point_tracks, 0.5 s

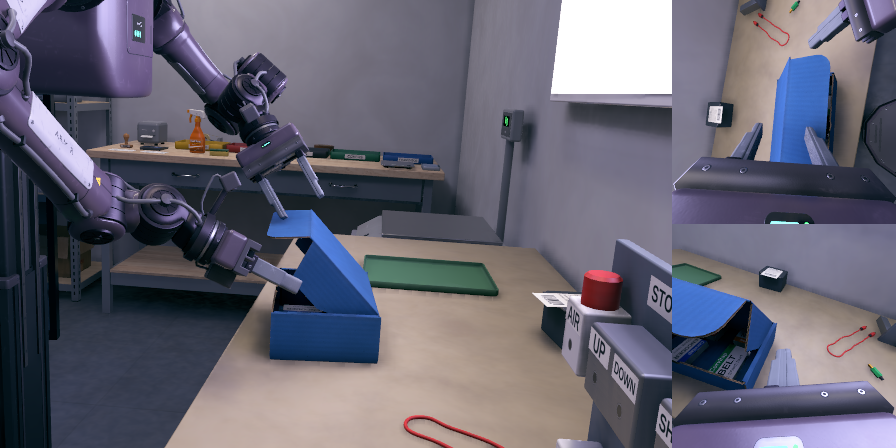R -64 85 940, 84 47 28, 34 -4 -94, 0. L -61 -38 1106, 48 86 -18, -86 50 7, 60. Base. Camera 408, 6 -98 -20
0: (214.5, 244.1, 0.906)
1: (288.1, 282.6, 0.949)
2: (291.9, 283.3, 0.930)
10: (264.9, 140.4, 1.128)
11: (277.9, 212.5, 1.108)
12: (319.1, 188.2, 1.103)
base: (0.000, 0.000, 0.000)

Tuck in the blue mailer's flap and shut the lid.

0: (268.1, 238.8, 0.894)
1: (325.1, 292.3, 0.946)
2: (333.3, 291.0, 0.931)
10: (261.9, 145.0, 1.129)
11: (274.8, 217.1, 1.109)
12: (316.0, 192.8, 1.104)
